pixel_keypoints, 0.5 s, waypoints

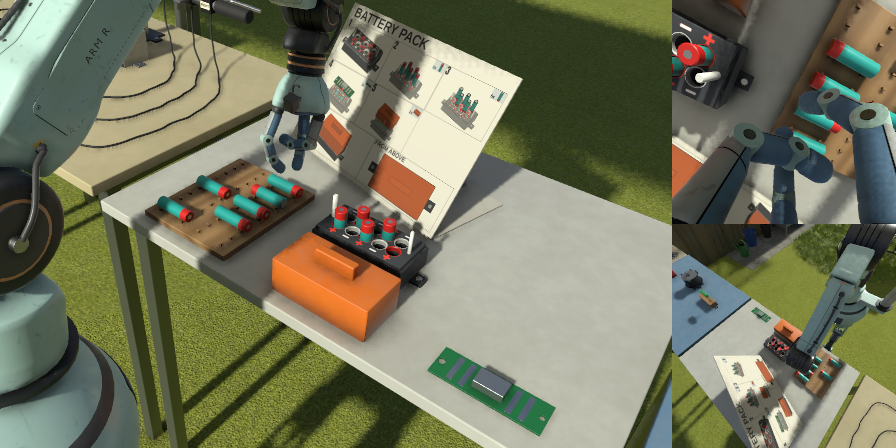R -69 -98 1034, -13 93 33, -78 -31 54, 33, tips 0 28 103, 20 11 146, -20 11 147. Base. Camera 662, 6 -80 -60

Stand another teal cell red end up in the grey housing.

R396318568434412556415417562t500500500i499500500m500500500 B500500500
